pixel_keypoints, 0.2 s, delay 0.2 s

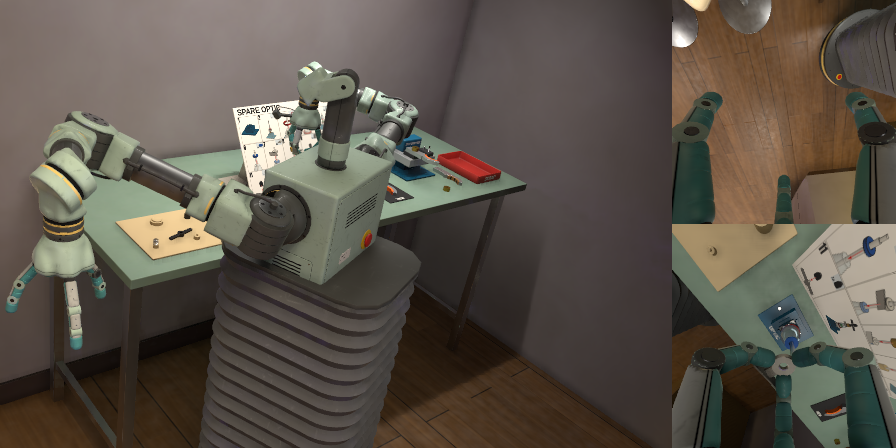R -110 -217 2173, -18 88 44, 33 -37 87, 21, tips 0 -19 132, 16 9 132, -16 9 132. L -450 145 1173, -17 88 45, 46 -33 82, 142, tips 0 82 147, 71 -41 147, -71 -41 147. Base. Camera 987, 18 -88 -45

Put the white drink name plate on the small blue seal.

R475338509467395512470391506t500503498i497498498m505497497 L229536500 B500500500
